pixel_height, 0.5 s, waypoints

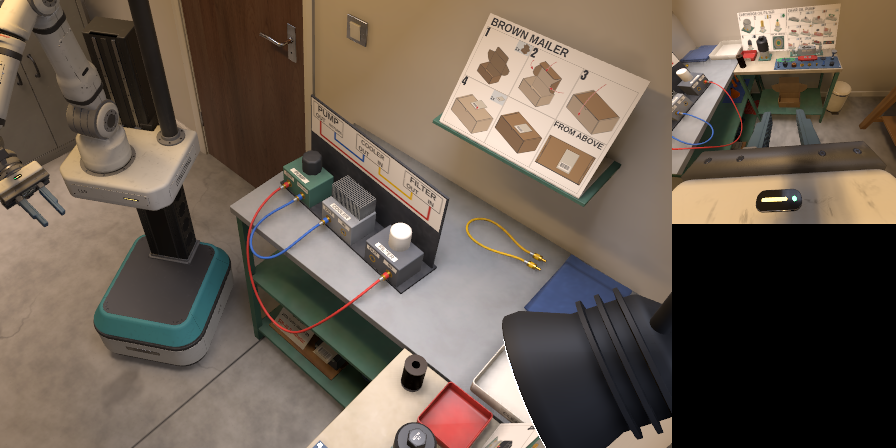R -621 987 893, 70 48 -52, -60 1 -80, 34. Base. Camera 1374, 2 75 67, 100 -2 0

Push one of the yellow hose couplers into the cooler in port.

R049211392499500499500 B618521731
